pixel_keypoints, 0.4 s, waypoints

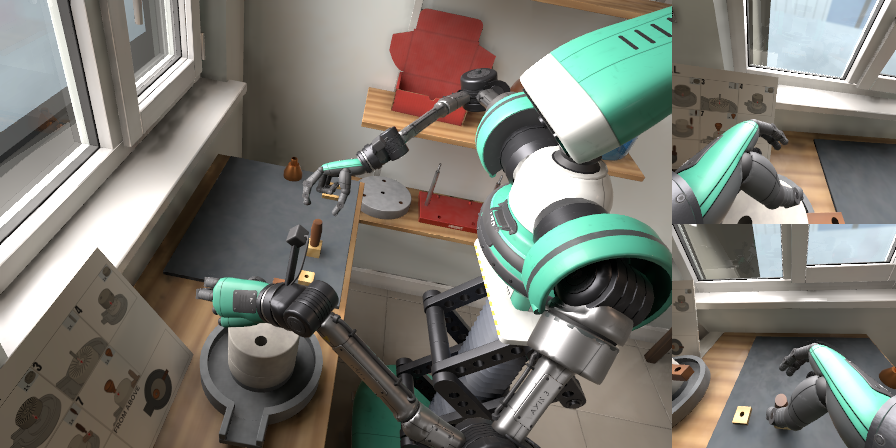R -33 -46 1108, -36 93 4, -92 -36 16, 56, tips 15 11 125, 23 82 126, 6 82 126, -10 40 66, -22 39 60. L -173 111 815, -19 7 98, 98 3 19, 65, tips 15 -6 124, 23 -87 126, 6 -87 125, -10 -40 66, -21 -39 59. Base. Camera 849, 14 -75 -64

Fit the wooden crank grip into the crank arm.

R510400562505473546480458548t500501500i500500500r500500500l500500500 L400601499423593499377592500t500500500i500500500m500500500r500500501l500500502 B500500500
